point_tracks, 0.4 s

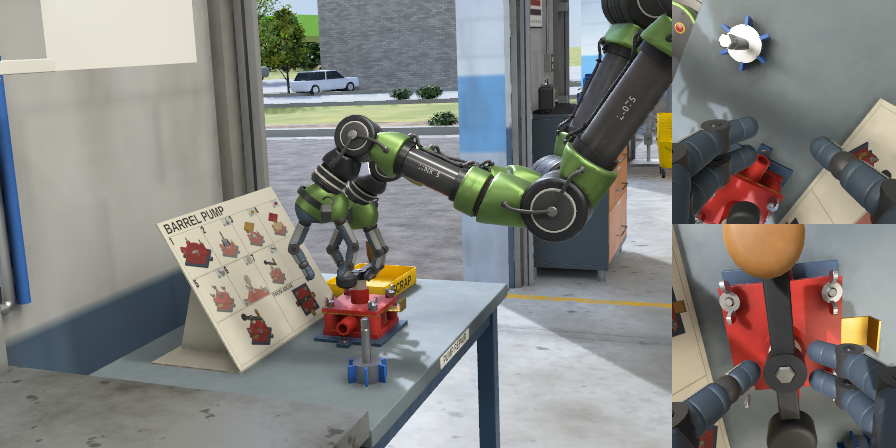R 43 91 1727, 6 98 19, 91 3 -41, 34, tips 0 -26 146, 12 25 147, -12 25 147. L -18 80 1530, 6 98 19, -100 6 -1, 37, tips 0 28 146, 12 -27 147, -12 -27 147. Camera 546, -6 -98 -19
0: (354.0, 209.4, 1.703)
1: (344.5, 269.3, 1.738)
2: (370.0, 270.6, 1.715)
3: (0.000, -0.026, 0.146)
4: (0.012, 0.025, 0.147)
5: (-0.012, 0.025, 0.147)
10: (320.7, 201.0, 1.507)
11: (308.1, 270.4, 1.530)
12: (341.3, 268.5, 1.530)
13: (0.000, 0.028, 0.146)
14: (0.012, -0.027, 0.147)
15: (-0.012, -0.027, 0.147)

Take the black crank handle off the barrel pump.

0: (353.7, 210.1, 1.704)
1: (347.6, 270.1, 1.736)
2: (366.3, 271.1, 1.719)
3: (0.000, -0.019, 0.145)
4: (0.012, 0.017, 0.147)
5: (-0.012, 0.017, 0.147)
10: (320.5, 201.1, 1.507)
11: (307.8, 270.5, 1.530)
12: (341.3, 268.6, 1.530)
14: (0.012, -0.027, 0.146)
15: (-0.012, -0.027, 0.146)
